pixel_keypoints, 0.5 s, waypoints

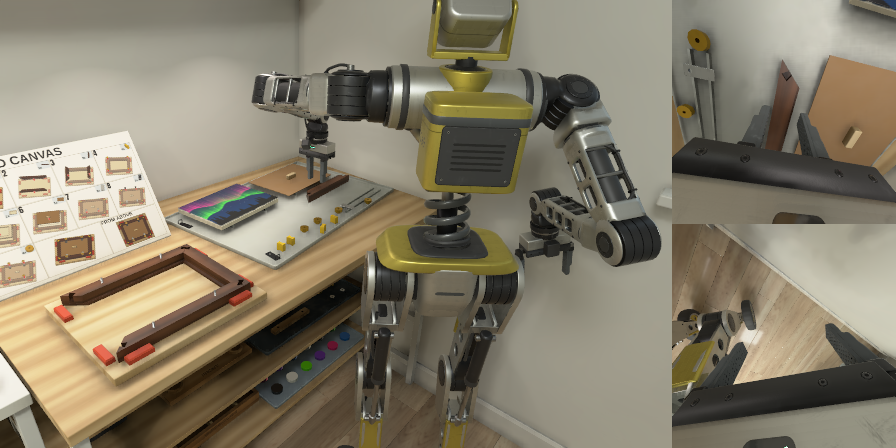R 541 129 1208, 17 88 44, 98 -19 2, 110. L -63 -155 1518, -3 89 46, -82 -29 49, 40. Base. Camera 637, 4 -89 -46

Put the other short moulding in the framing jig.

R706513499681580500729565500 L489376528481425527495431527 B500500500
